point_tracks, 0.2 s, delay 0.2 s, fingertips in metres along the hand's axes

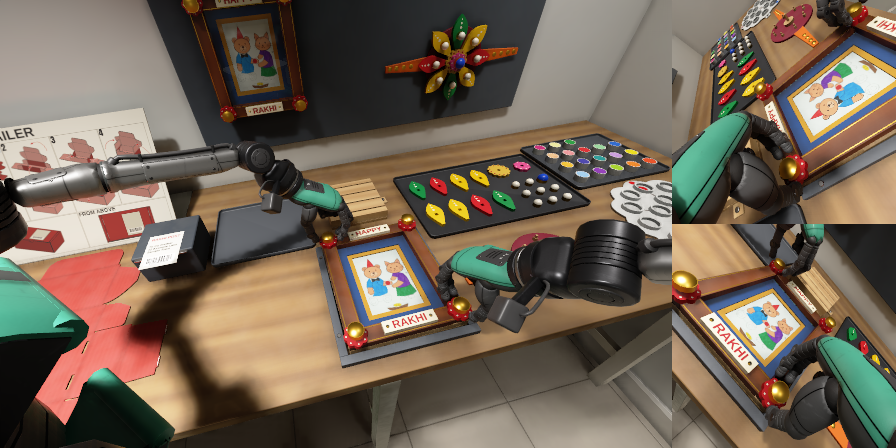R 203 127 467, 8 74 67, -50 -55 67, 35, tips 15 22 124, 23 72 125, 6 72 125, -10 40 66, -21 39 58. L -17 23 605, 7 74 67, -97 19 -12, 35, tips 15 -22 124, 24 -72 126, 6 -72 125, -10 -40 65, -21 -39 60. Base. Head 30 35. Camera 480, -7 -74 -67
0: (479.8, 252.2, 0.386)
1: (474.7, 314.9, 0.448)
2: (447.7, 289.8, 0.485)
3 thumb: (0.015, 0.022, 0.124)
4 index: (0.023, 0.072, 0.125)
5 middle: (0.006, 0.072, 0.125)
6 ring: (-0.010, 0.040, 0.066)
7 little: (-0.021, 0.039, 0.058)
10: (321.1, 186.9, 0.524)
11: (313.8, 236.5, 0.601)
12: (339.6, 231.3, 0.608)
13 thumb: (0.015, -0.022, 0.124)
14 index: (0.024, -0.072, 0.126)
15 middle: (0.006, -0.072, 0.125)
16 ring: (-0.010, -0.040, 0.065)
17 little: (-0.021, -0.039, 0.060)
base: (0.000, 0.000, 0.000)
head: (0.522, 0.609)

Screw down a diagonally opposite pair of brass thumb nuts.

0: (479.6, 251.1, 0.387)
1: (478.5, 308.4, 0.455)
2: (443.5, 293.0, 0.480)
3 thumb: (0.015, 0.021, 0.125)
7 little: (-0.021, 0.039, 0.060)
10: (321.2, 186.6, 0.524)
11: (316.2, 240.1, 0.593)
12: (337.2, 227.4, 0.617)
14 index: (0.023, -0.073, 0.126)
15 middle: (0.006, -0.071, 0.126)
16 ring: (-0.010, -0.040, 0.066)
head: (0.522, 0.608)
